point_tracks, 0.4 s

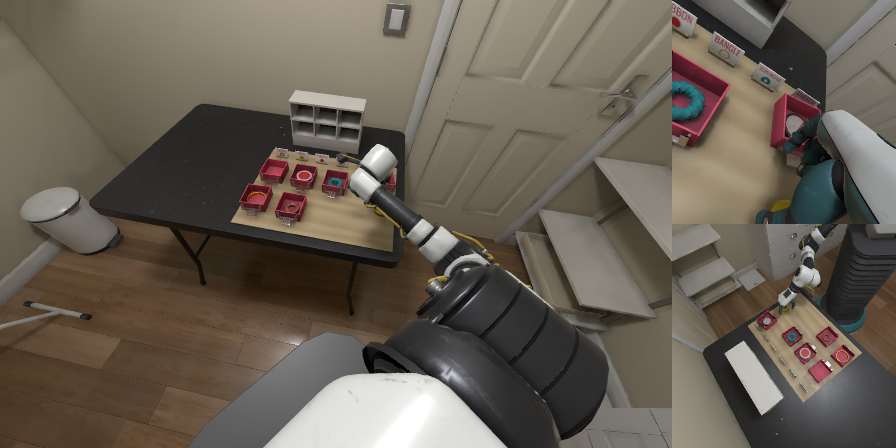R 117 -119 812, -5 60 80, 32 -75 58, 44, tips 15 6 124, 15 87 126, 6 44 74, -10 41 66, -21 39 59. Base. Head -40 49. Camera 1387, 5 -61 -79
0: (375.9, 159.7, 0.716)
1: (367.1, 194.6, 0.794)
2: (371.6, 182.0, 0.831)
3: (0.015, 0.006, 0.124)
4: (0.015, 0.087, 0.126)
5: (0.006, 0.044, 0.074)
6: (-0.010, 0.041, 0.066)
7: (-0.021, 0.039, 0.059)
base: (0.000, 0.000, 0.000)
head: (-0.698, 0.854)

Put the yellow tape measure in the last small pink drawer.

0: (390.7, 167.5, 0.703)
1: (377.6, 201.3, 0.781)
2: (386.9, 190.5, 0.814)
